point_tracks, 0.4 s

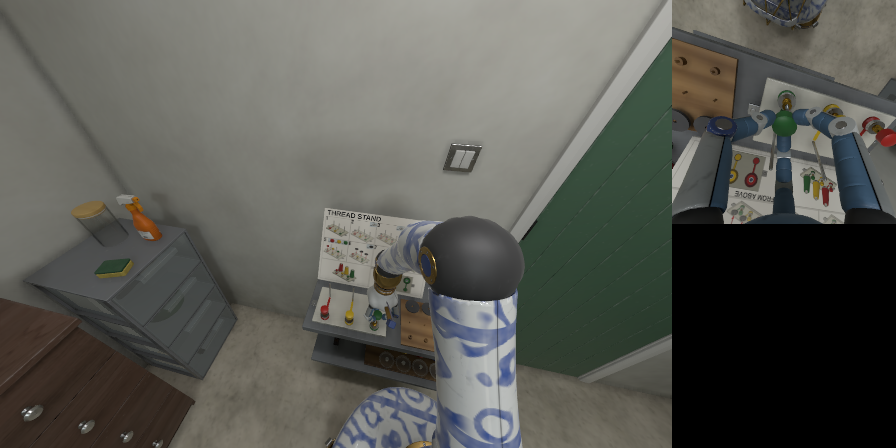R 136 291 726, 0 77 64, -91 -27 33, 22, tips 0 -19 145, 17 10 146, -15 9 145. Base. Camera 785, 0 -76 -65
0: (382.0, 291.9, 0.649)
1: (383.4, 315.5, 0.719)
2: (370.9, 310.3, 0.733)
3: (0.000, -0.019, 0.145)
4: (0.017, 0.010, 0.146)
5: (-0.015, 0.009, 0.145)
base: (0.000, 0.000, 0.000)

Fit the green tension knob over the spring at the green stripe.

0: (380.1, 294.7, 0.658)
1: (379.4, 316.8, 0.731)
2: (371.4, 313.7, 0.739)
3: (0.000, -0.007, 0.140)
4: (0.001, -0.001, 0.136)
5: (0.001, 0.000, 0.136)
